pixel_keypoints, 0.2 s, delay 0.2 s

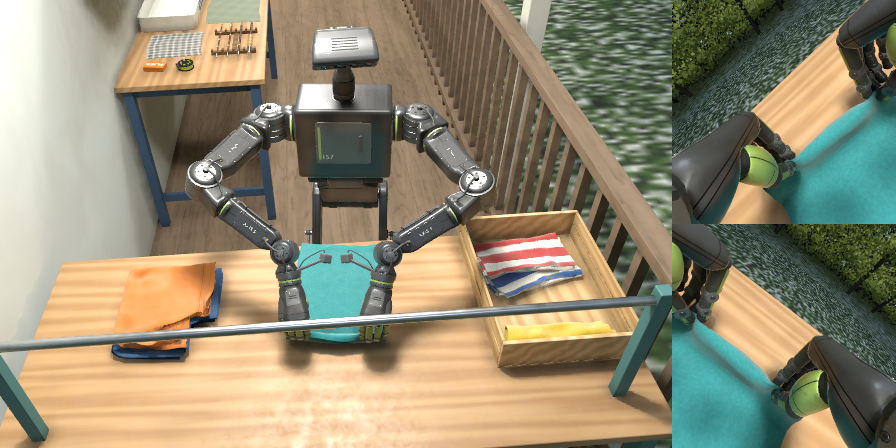R -80 288 1581, 12 82 57, 12 55 -82, 1, tips 15 32 124, 21 48 125, 4 46 125, -12 47 121, -28 49 110. L 76 288 1571, -8 81 58, 23 -55 80, 0, tips 16 -37 125, 22 -51 126, 4 -50 126, -13 -47 121, -28 -49 109. Base. Camera 2119, -3 -75 -66

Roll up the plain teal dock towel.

R462606517469656511470661515t501511497i499493497m500498499r500501500l500501500 L534608517529656514528663514t500487496i499509496m500504498r500500500l500500500 B500500500
